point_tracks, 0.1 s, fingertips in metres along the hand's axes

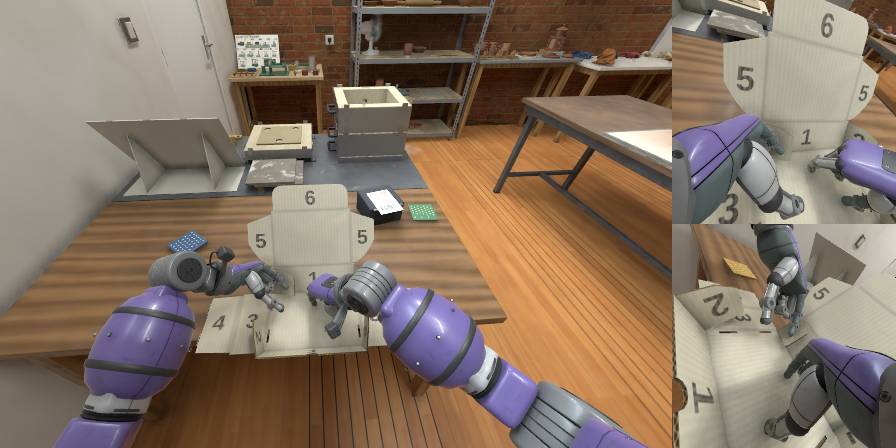R -27 207 603, 0 75 67, -68 -49 55, 41, tips 15 8 124, 15 85 125, 6 44 73, -9 40 65. L -124 161 589, 71 64 28, 5 35 -94, 43, tips 15 -6 124, 15 -85 125, 6 -43 74, -10 -40 66. Base. Head -4 42. Camera 1312, 0 -75 -67
0: (321.7, 280.9, 0.523)
1: (332.3, 320.9, 0.586)
2: (315.0, 303.1, 0.620)
3 thumb: (0.015, 0.008, 0.124)
4 index: (0.015, 0.085, 0.125)
5 middle: (0.006, 0.044, 0.073)
6 ring: (-0.009, 0.040, 0.065)
10: (237.3, 262.3, 0.556)
11: (278.5, 302.6, 0.560)
12: (282.4, 285.9, 0.619)
13 thumb: (0.015, -0.006, 0.124)
14 index: (0.015, -0.085, 0.125)
15 middle: (0.006, -0.043, 0.074)
16 ring: (-0.010, -0.040, 0.066)
base: (0.000, 0.000, 0.000)
head: (-0.075, 0.729)

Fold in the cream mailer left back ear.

0: (322.6, 283.6, 0.529)
1: (333.5, 323.6, 0.590)
2: (316.1, 305.6, 0.625)
3 thumb: (0.015, 0.007, 0.124)
4 index: (0.015, 0.086, 0.125)
5 middle: (0.006, 0.044, 0.072)
10: (241.2, 264.6, 0.559)
11: (282.7, 303.4, 0.571)
12: (286.1, 284.8, 0.628)
14 index: (0.016, -0.087, 0.125)
